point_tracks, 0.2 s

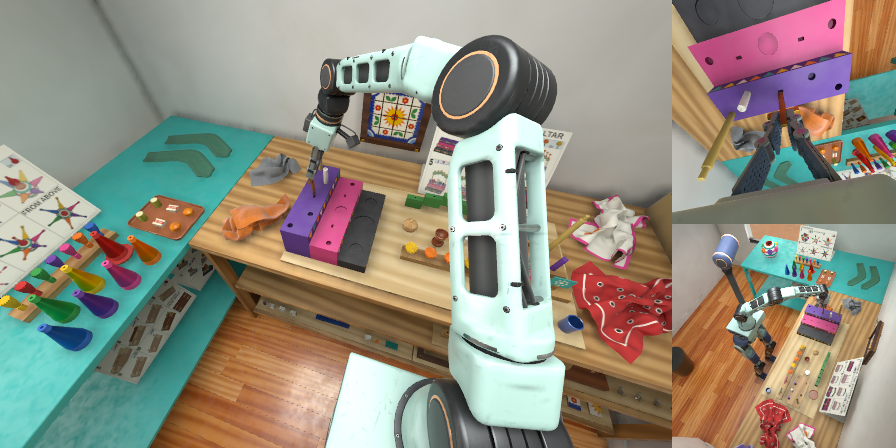R -69 -159 768, -28 52 81, -30 75 -59, 11. Base. Camera 751, 0 -62 -79
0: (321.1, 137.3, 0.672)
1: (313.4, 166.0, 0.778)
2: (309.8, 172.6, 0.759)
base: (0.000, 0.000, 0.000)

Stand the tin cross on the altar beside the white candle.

0: (322.3, 139.5, 0.676)
1: (313.3, 168.8, 0.778)
2: (311.0, 173.1, 0.767)
